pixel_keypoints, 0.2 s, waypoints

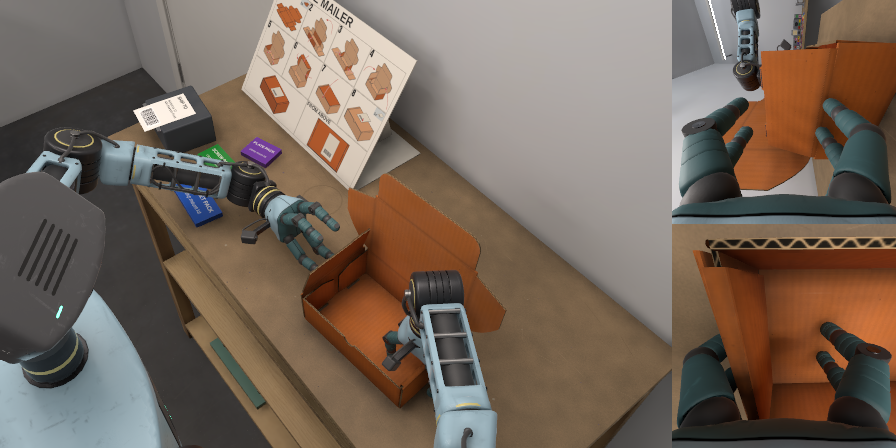R 139 235 1104, -1 62 78, -68 -58 45, 74, tips 19 -45 132, 19 46 131, -19 46 131, -19 -44 132. L -18 41 1131, 69 53 -50, 4 66 75, 78, tips 18 49 132, 19 -45 132, -19 -45 132, -19 46 132. Base. Camera 1018, 0 -64 -77

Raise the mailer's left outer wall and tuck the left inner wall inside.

R589659509603744506561685508t500498500i500503501m500500500r500497500 L446484503492566504489509501t500501500i500498500m500499499r500500499 B500500499
